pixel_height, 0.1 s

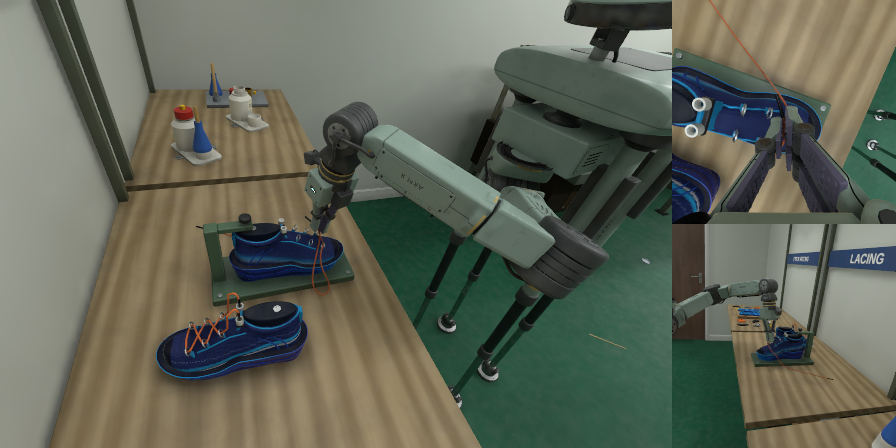R 5 448 541, -16 97 18, 79 2 61, 2. Base. Camera 577, 6 64 77, 100 -10 0

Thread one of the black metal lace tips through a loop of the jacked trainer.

R321224126507460509499 B500500500
